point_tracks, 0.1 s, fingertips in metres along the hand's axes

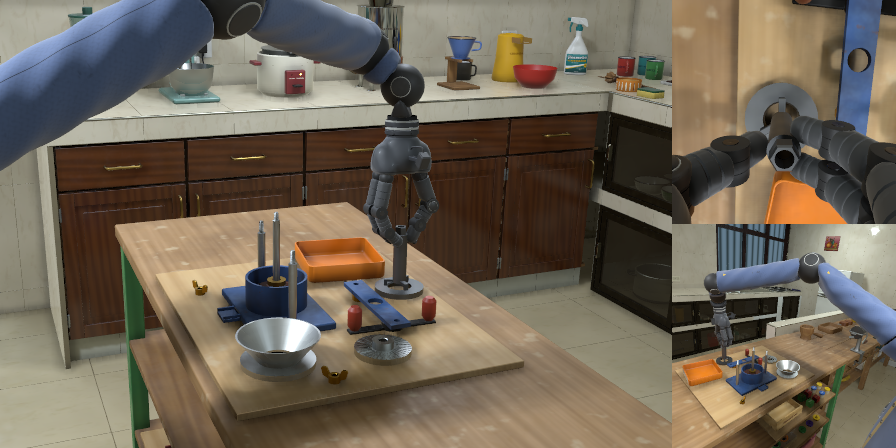R 117 17 1573, 0 98 21, -93 8 -37, 15, tips 0 -23 176, 15 14 178, -15 15 178. Base. Camera 616, 2 -95 -30
0: (400.4, 166.3, 1.548)
1: (408.1, 231.3, 1.579)
2: (390.8, 232.9, 1.566)
3 thumb: (0.000, -0.023, 0.176)
4 index: (0.015, 0.014, 0.178)
5 middle: (-0.015, 0.015, 0.178)
base: (0.000, 0.000, 0.000)

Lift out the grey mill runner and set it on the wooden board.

0: (400.0, 160.5, 1.546)
1: (409.0, 225.5, 1.579)
2: (388.9, 227.3, 1.564)
3 thumb: (0.000, -0.026, 0.175)
4 index: (0.015, 0.018, 0.177)
5 middle: (-0.015, 0.019, 0.178)
base: (0.000, 0.000, -0.001)
